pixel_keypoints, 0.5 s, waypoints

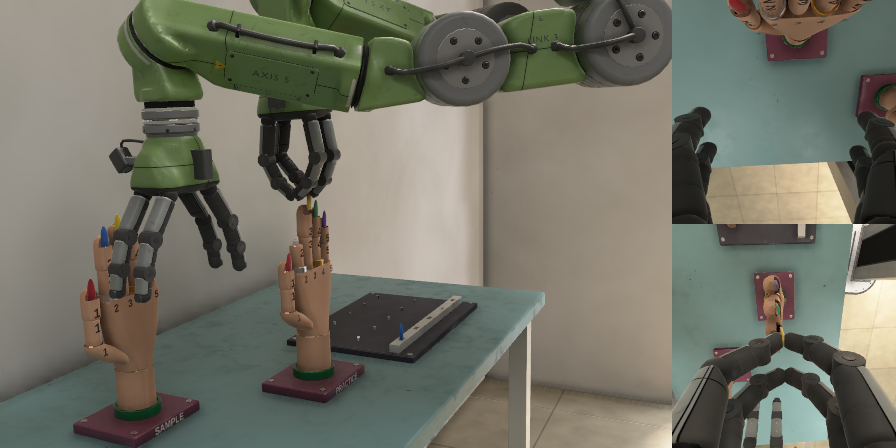R -44 -47 947, 7 99 14, 88 0 -47, 0, tips 19 -6 146, 18 7 147, -18 6 146, -18 -5 146. L -168 53 801, 4 99 17, 54 -16 83, 126, tips 18 74 147, 18 -74 147, -18 -74 147, -18 74 147. Base. Camera 1185, -3 -99 -16

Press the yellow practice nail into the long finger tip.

R451317508454456506471455504t500509495i500486493m500489494r500512494 L338407500 B500500500
